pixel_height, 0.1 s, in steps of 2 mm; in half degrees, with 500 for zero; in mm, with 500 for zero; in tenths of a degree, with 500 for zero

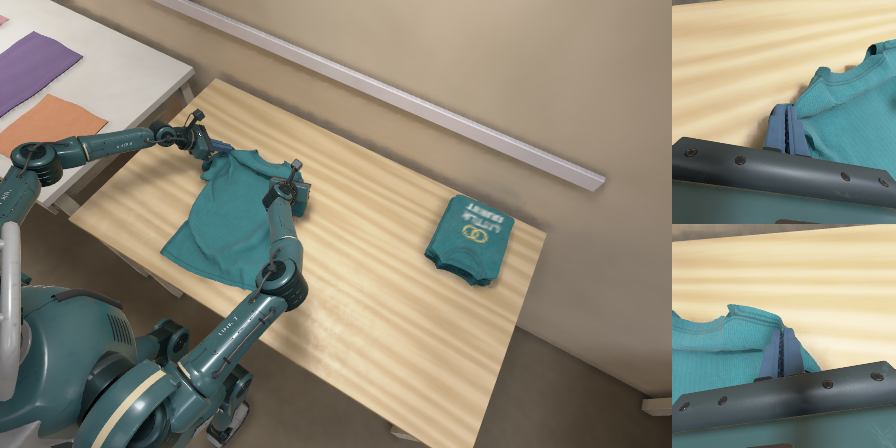R -84 980 657, 20 67 72, 97 -2 -25, 3. L -322 984 786, 67 67 32, 44 -1 -90, 2. Base. Camera 1844, 3 89 46, 100 -3 0

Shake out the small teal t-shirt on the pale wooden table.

R300181425500500500499 L229147423500500500501
